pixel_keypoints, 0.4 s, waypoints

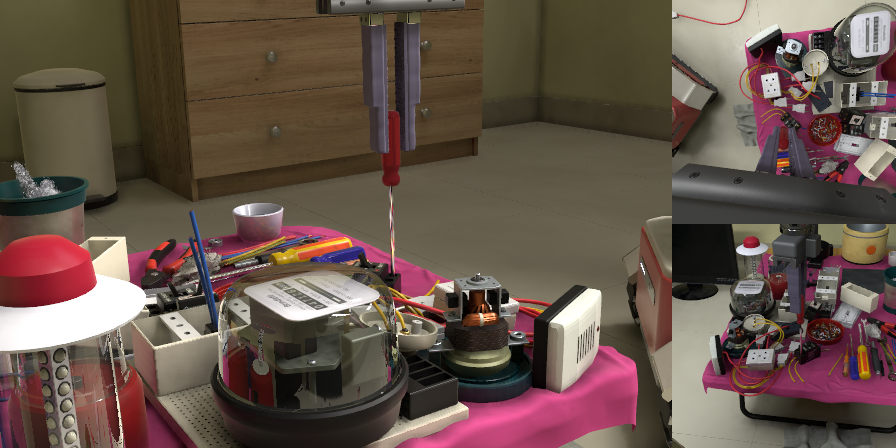R 54 -82 777, 4 96 28, -95 12 -28, 15. Camera 307, -3 -96 -27

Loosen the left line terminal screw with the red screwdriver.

R551202509565393493541390522
